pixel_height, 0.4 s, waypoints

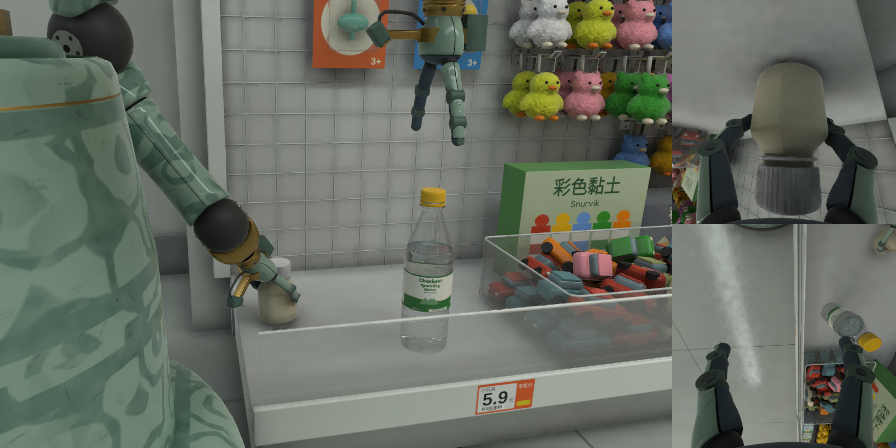R 93 66 532, 0 100 0, -23 0 97, 83, tips 0 -50 96, 0 49 97. L -77 339 766, 35 76 54, -84 0 54, 49, tips 0 34 97, 0 -26 97. Camera 382, 0 29 96, 100 -2 0

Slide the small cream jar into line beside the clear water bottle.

R434126315500500500500 L278286052500500500485t500483498i500523494
